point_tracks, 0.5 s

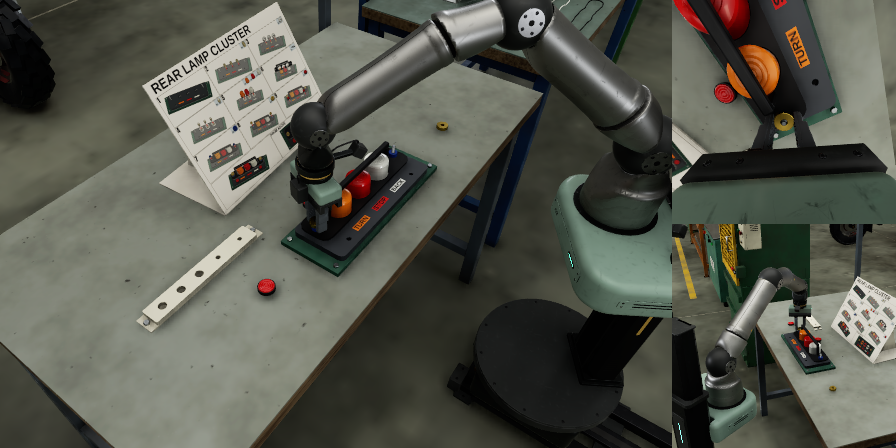R -38 -7 1043, 0 69 72, 53 62 -59, 26. Base. Camera 810, 1 -69 -73
0: (314.3, 172.5, 0.957)
1: (309.8, 212.2, 1.057)
2: (321.8, 226.7, 1.030)
base: (0.000, 0.000, 0.000)

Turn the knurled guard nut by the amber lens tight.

0: (314.2, 172.4, 0.957)
1: (301.3, 215.0, 1.051)
2: (330.3, 223.4, 1.036)
